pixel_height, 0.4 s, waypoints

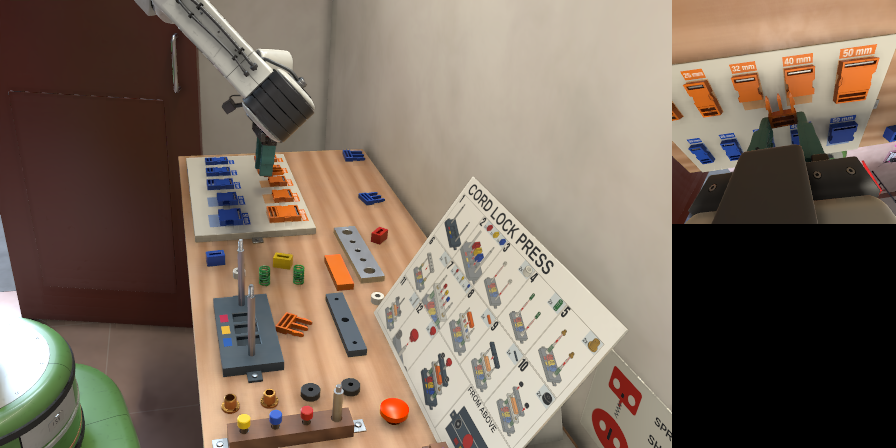R -130 601 1375, -8 99 -9, 30 -6 -95, 36. Base. Camera 681, 3 47 88, 100 -6 0

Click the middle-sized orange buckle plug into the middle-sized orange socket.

R249171050501505500492 B500501500
